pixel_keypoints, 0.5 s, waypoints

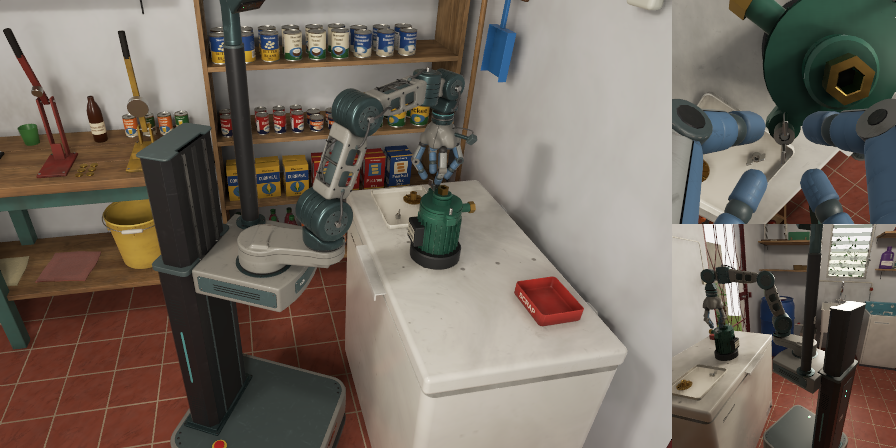R 288 -145 1484, -1 84 54, -100 2 -5, 44, tips 0 -32 158, 31 0 157, 0 31 158, -32 0 157. Base. Camera 927, 1 -84 -54

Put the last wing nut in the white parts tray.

R603365498613424495584422503t500491500i509500500m500509500r491500500 B500500500
